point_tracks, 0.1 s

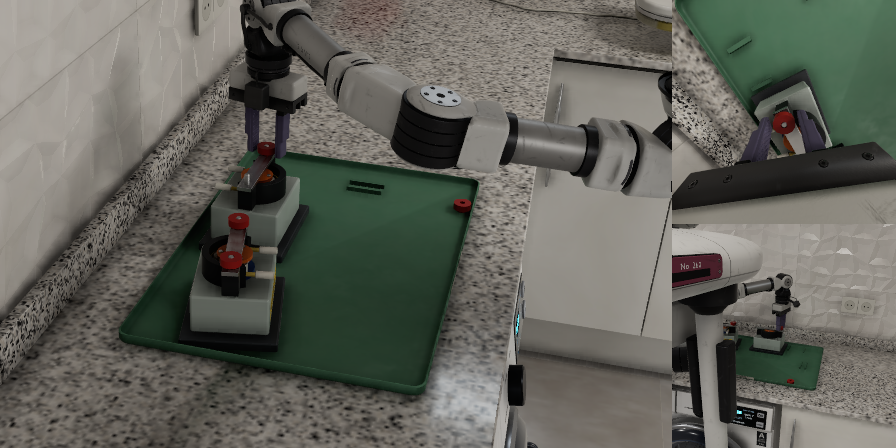R -107 -121 1730, -5 88 48, 90 25 -36, 37. Base. Camera 1762, 5 -87 -48
0: (267.4, 71.8, 1.672)
1: (249.7, 140.7, 1.740)
2: (282.1, 149.0, 1.719)
base: (0.000, 0.000, 0.000)

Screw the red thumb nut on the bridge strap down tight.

0: (267.2, 71.7, 1.672)
1: (247.2, 144.4, 1.728)
2: (284.3, 145.1, 1.732)
